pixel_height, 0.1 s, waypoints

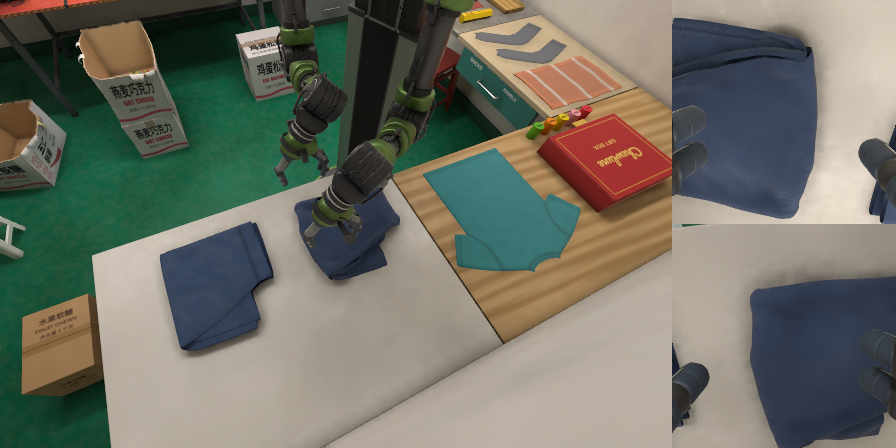R -55 675 537, 5 100 2, 91 -5 40, 89, tips 0 -53 145, 12 52 147, -12 52 146. L 26 674 355, 5 100 2, -92 5 -40, 89, tips 0 53 146, 12 -53 146, -12 -52 147. Base. Camera 865, 4 87 50, 100 -5 0

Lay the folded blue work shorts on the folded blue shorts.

R302176182500500500500t500500500i500500500m500500500 L332236183500500500501t500500500i500500500m500500500 B500500500
